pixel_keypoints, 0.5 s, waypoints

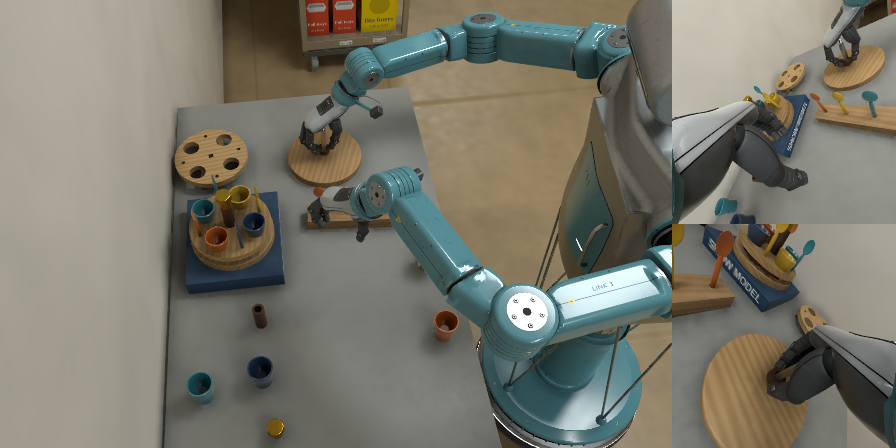R -32 -180 1520, 2 58 81, -96 25 -15, 21, tips 14 26 125, 21 62 126, 4 61 124. L 12 6 1232, 1 59 81, 85 42 -31, 63, tips 15 -8 125, 21 -86 126, 4 -86 125. Base. Camera 1170, -2 -59 -81

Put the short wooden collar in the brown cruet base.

R484334508491388506481391508t501509499i500494499m500498500 L505443500523516501488490499t500499500i500500500m500499500 B500500500
